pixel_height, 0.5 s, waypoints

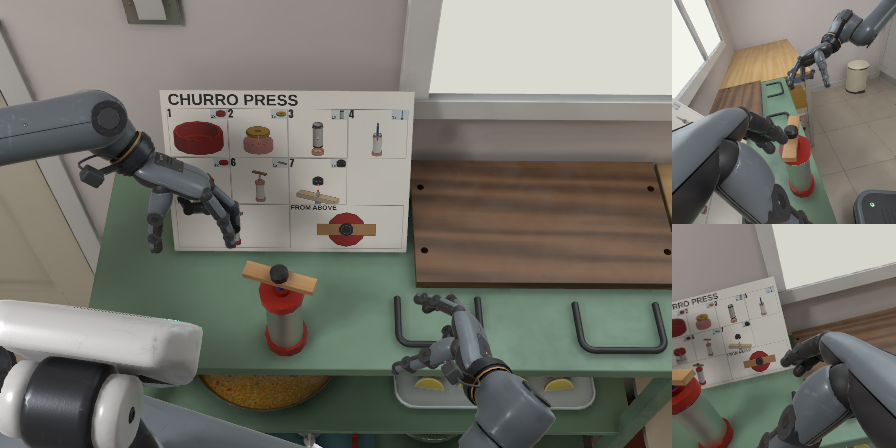R 116 1021 484, -70 65 30, 39 -1 92, 92, tips 17 -7 124, 29 101 125, 6 101 125, -13 40 66. L -199 947 597, 7 90 -42, -99 0 -15, 88, tips 17 6 123, 28 -99 125, 6 -99 125, -13 -40 67. Base. Camera 1223, 0 84 55, 100 0 0

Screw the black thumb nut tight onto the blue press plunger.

R414335201500500500501t500500500i500499500m500500500r500500499 L156243244475420485500t500500500i500500500m500500500r500500500 B500500500
